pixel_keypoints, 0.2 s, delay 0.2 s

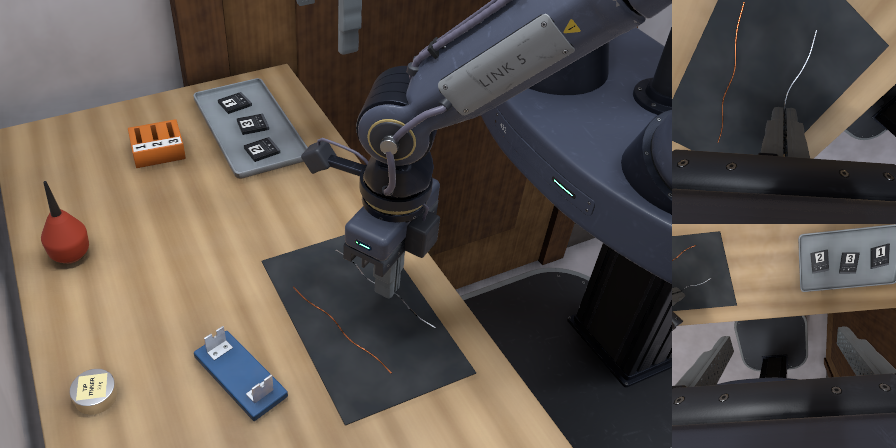R -11 -234 816, 0 72 69, -41 -63 66, 110. L 57 64 797, -1 72 69, 56 -57 60, 1. Camera 631, 1 -72 -69

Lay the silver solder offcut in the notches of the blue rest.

R488091500513230500467154500 L558430470557547475545568472
